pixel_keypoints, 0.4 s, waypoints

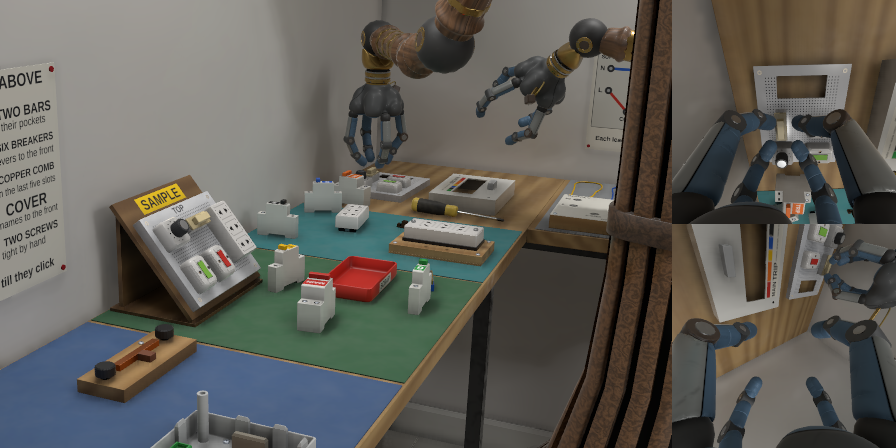R 389 -250 2123, -51 50 70, -19 -86 48, 109, tips 0 -64 179, 64 0 179, 0 65 179, -64 0 179. L 93 -158 2181, -2 95 33, 95 -9 31, 38, tips 0 29 179, 29 0 179, 0 -29 179, -29 0 179. Camera 526, 3 -96 -28

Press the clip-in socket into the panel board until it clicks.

R691294491666378490650306492t500499500i501500501m500500501r499500501 L538306462546377474518380469t500509500i509500500m500491500r492500500
